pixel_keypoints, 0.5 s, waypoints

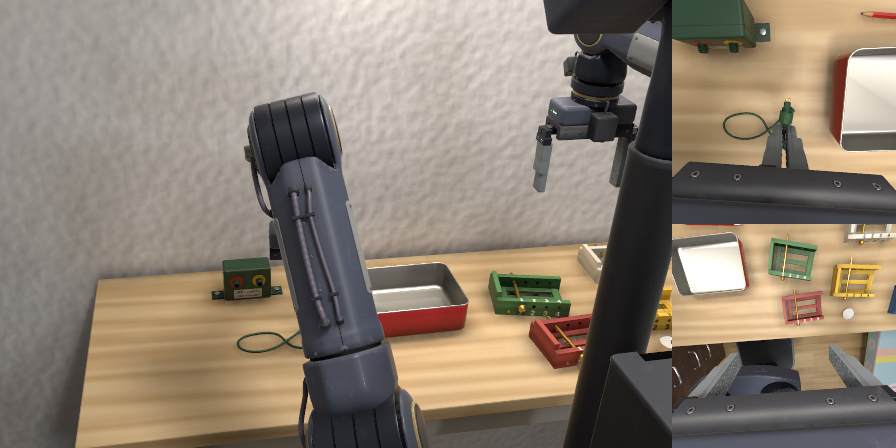R 353 -64 1145, -3 88 47, 98 -7 19, 110. L -54 107 1297, -4 85 52, 100 0 9, 5. Base. Camera 798, 3 -88 -47

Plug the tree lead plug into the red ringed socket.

L463488521468578521456579520 B500500500
